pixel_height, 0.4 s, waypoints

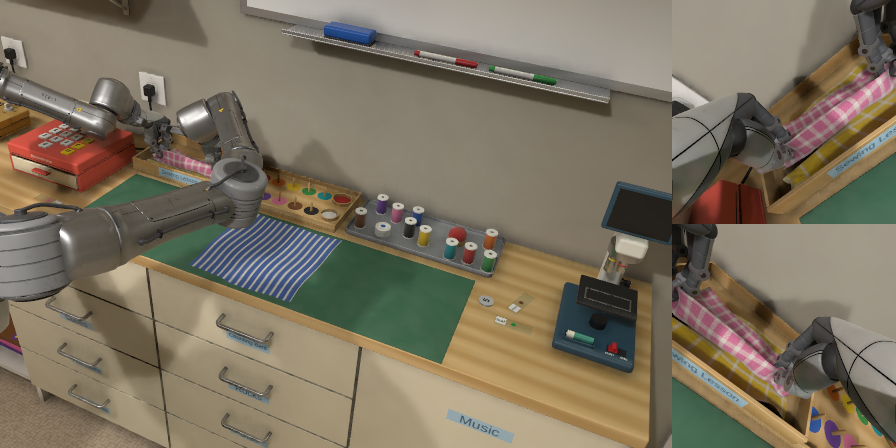R -248 804 1400, 2 100 8, 31 -8 95, 0, tips 18 48 132, 26 60 137, 6 57 135, -11 51 132. L -415 805 1474, 4 100 7, -50 8 -86, 0, tips 18 -48 133, 25 -60 136, 7 -58 135, -11 -51 132. Base. Camera 851, 4 56 83, 100 -7 0

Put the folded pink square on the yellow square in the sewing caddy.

R217170044497500501500t503528485i495477490m500491495r500500500 L158153044497500502500t503471485i496521490m500511495 B500500500
